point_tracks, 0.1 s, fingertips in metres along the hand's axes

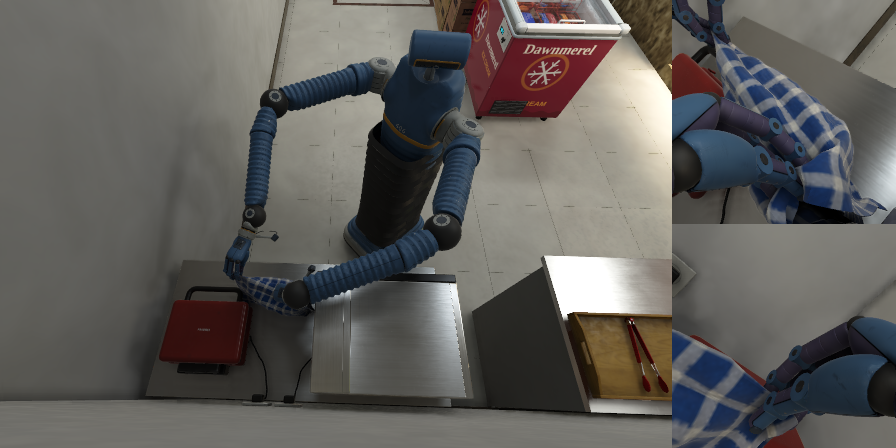R -366 196 1199, -23 86 46, -29 39 -87, 2, tips 15 27 145, 22 45 143, 5 43 143, -11 42 138. L -145 268 1183, 28 39 88, 93 13 -35, 0, tips 11 -38 144, 26 -46 143, 3 -50 146, -11 -44 138. Camera 2267, 0 -48 -88
0: (240.1, 249.1, 1.144)
1: (238.9, 273.9, 1.208)
2: (235.6, 276.9, 1.189)
3 thumb: (0.015, 0.027, 0.145)
4 index: (0.022, 0.045, 0.143)
5 middle: (0.005, 0.043, 0.143)
6 ring: (-0.011, 0.042, 0.138)
10: (282.2, 288.3, 1.077)
11: (298.3, 295.9, 1.179)
12: (293.5, 294.7, 1.186)
13 thumb: (0.011, -0.038, 0.144)
14 index: (0.026, -0.046, 0.143)
15 middle: (0.003, -0.050, 0.146)
16 ring: (-0.011, -0.044, 0.138)

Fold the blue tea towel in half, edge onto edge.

0: (238.0, 253.5, 1.140)
1: (236.8, 279.1, 1.200)
2: (234.0, 282.0, 1.182)
3 thumb: (0.017, 0.060, 0.141)
4 index: (0.018, 0.027, 0.133)
5 middle: (0.005, 0.033, 0.137)
6 ring: (-0.010, 0.042, 0.137)
10: (282.1, 291.1, 1.076)
11: (298.2, 298.2, 1.178)
12: (293.2, 297.2, 1.185)
13 thumb: (0.018, -0.070, 0.136)
14 index: (0.019, -0.029, 0.134)
15 middle: (0.005, -0.032, 0.136)
16 ring: (-0.010, -0.042, 0.137)
